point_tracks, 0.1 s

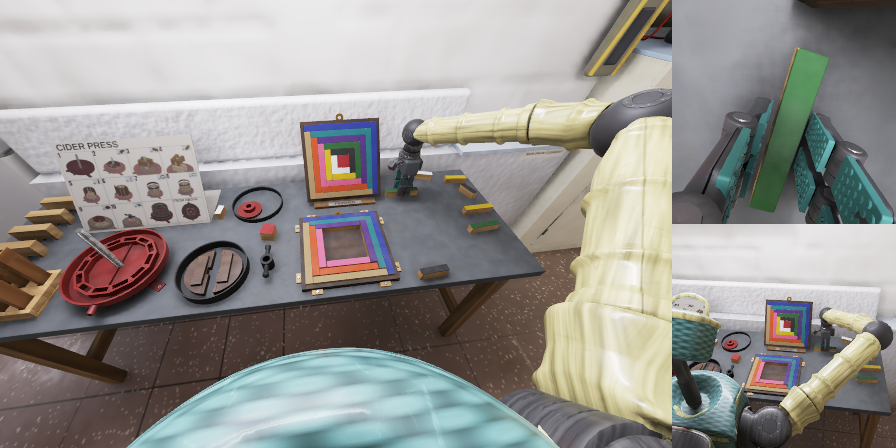R 264 -143 956, 1 68 73, -13 -72 68, 30. Base. Camera 1347, 0 -68 -73
0: (407.4, 161.2, 0.869)
1: (402.9, 191.3, 0.939)
2: (399.0, 183.5, 0.973)
base: (0.000, 0.000, 0.000)

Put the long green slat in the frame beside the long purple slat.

0: (407.6, 161.2, 0.869)
1: (403.0, 191.0, 0.941)
2: (399.3, 183.7, 0.972)
